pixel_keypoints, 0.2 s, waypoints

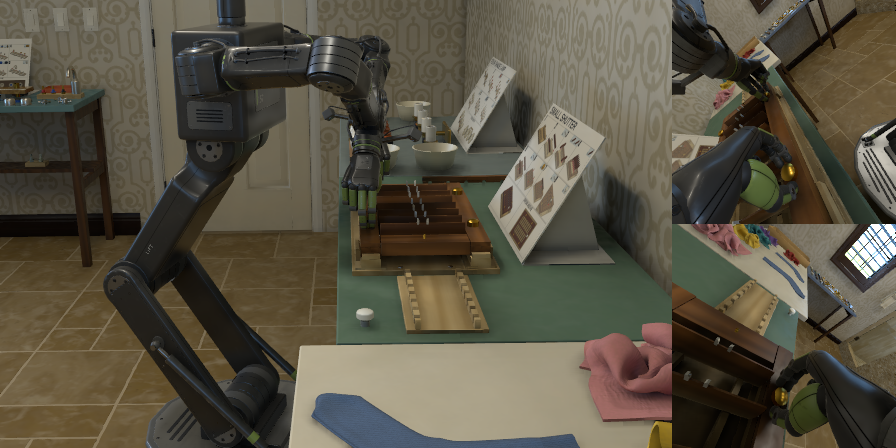R 71 -9 1766, 1 96 29, -18 29 -94, 27, tips 15 26 124, 23 67 125, 6 68 126, -10 40 66, -21 39 60. L 74 -86 2008, 2 96 29, -3 -29 96, 26, tips 15 -26 124, 23 -68 125, 6 -67 125, -10 -40 66, -22 -39 60. Base. Camera 588, -2 -95 -30

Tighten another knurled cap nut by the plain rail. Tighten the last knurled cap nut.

R532410500534489498531496501t500500499i500500500m500500500r500500499l500500499 L529373500529441501530449498t500500500i501501501m500500500r500500500l500500500 B500500500
